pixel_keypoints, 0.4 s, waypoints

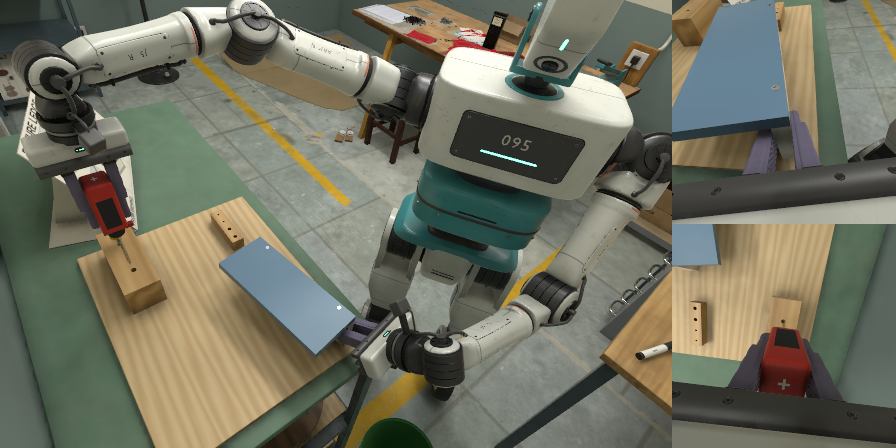R -401 -17 686, -10 70 70, -78 38 -49, 42. L -2 210 803, -66 -2 75, 67 -48 57, 18. Base. Camera 757, 10 -70 -70

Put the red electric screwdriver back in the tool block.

R256420532293490524263506532 L541671500501645494495654506 B500500500
